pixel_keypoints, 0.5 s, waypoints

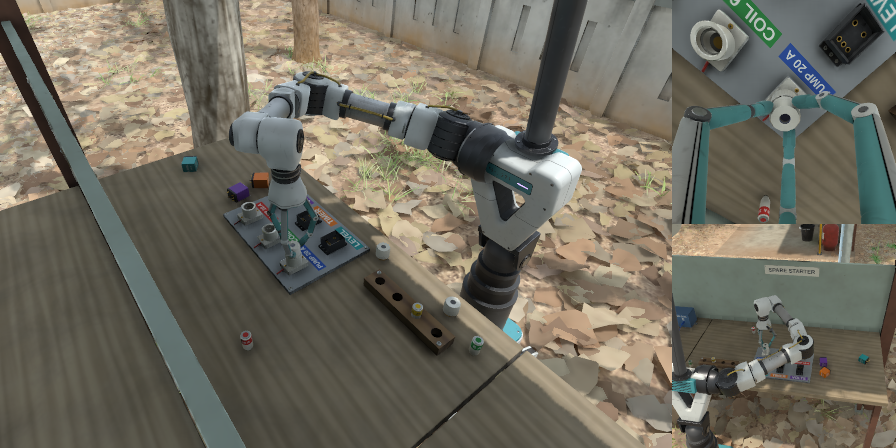R -105 55 1001, 0 76 65, 77 41 -48, 29, tips 0 -20 199, 21 5 199, -14 16 198. Base. Camera 775, 1 -76 -65

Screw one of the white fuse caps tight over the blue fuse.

R453473499451526497461537501t500506498i491500498m503492498 B500499500
